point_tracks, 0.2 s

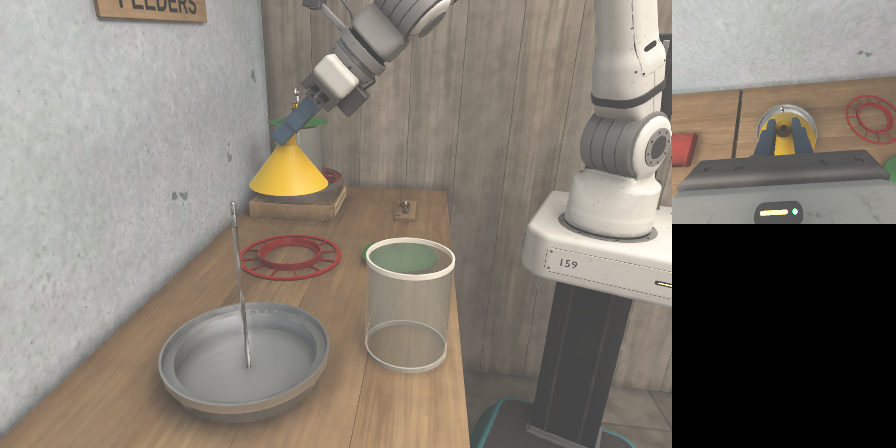R -67 -123 633, -69 61 38, 17 -37 91, 22. Base. Camera 1296, -1 -93 -37
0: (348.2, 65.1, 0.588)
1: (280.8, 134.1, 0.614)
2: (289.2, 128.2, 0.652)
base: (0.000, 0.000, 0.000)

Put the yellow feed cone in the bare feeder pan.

0: (317.0, 66.7, 0.593)
1: (252.7, 134.4, 0.624)
2: (260.6, 129.8, 0.653)
